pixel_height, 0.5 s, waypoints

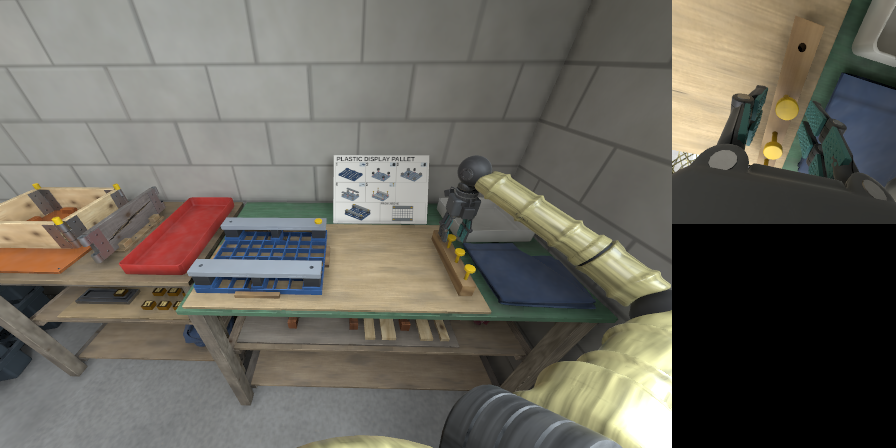R 398 508 662, 0 100 0, 100 0 -3, 52. Base. Head -31 35. Camera 628, 0 57 82, 100 1 0

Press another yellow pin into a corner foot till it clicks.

R452233121500500500469 B500500500 E501500
